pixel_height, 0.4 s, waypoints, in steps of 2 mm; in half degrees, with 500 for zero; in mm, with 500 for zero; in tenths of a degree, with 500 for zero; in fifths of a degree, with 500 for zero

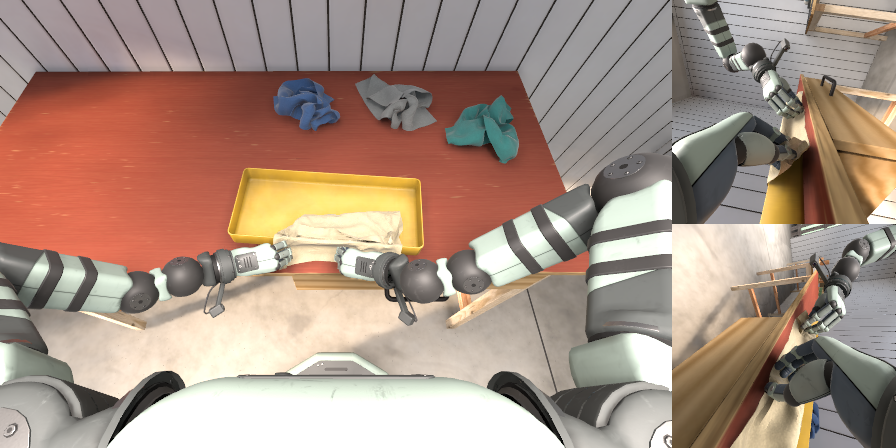R 40 651 255, -1 84 55, -100 -6 7, 19, tips 13 24 105, 17 57 106, 4 54 105, -10 56 102. L -108 640 262, 44 73 53, -88 48 7, 0, tips 12 -40 104, 18 -46 107, 4 -41 105, -11 -38 102. Base. Head 0 62. Camera 1515, 0 88 47, 100 0 0

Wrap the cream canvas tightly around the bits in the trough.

R354260430500500499485t500507500i500489499m500492500r500491500 L284255438t508459472i497528485m501513492r500499500 B500500500 E501499
